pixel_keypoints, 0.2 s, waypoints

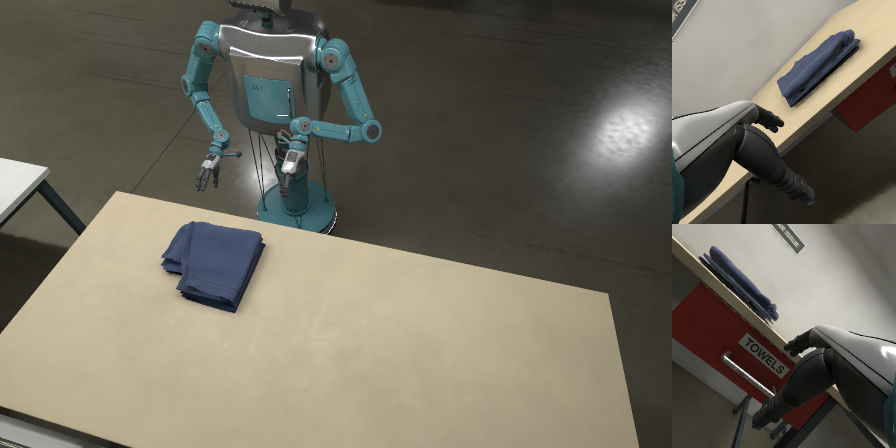R -532 -156 1582, -16 96 23, -19 20 -96, 96, tips 15 -12 123, 21 106 124, 4 106 125. L -176 -144 1423, -6 75 66, 23 -63 74, 96, tips 15 12 123, 21 -106 124, 4 -107 126. Base. Camera 1951, 1 -60 -80

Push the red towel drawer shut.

done
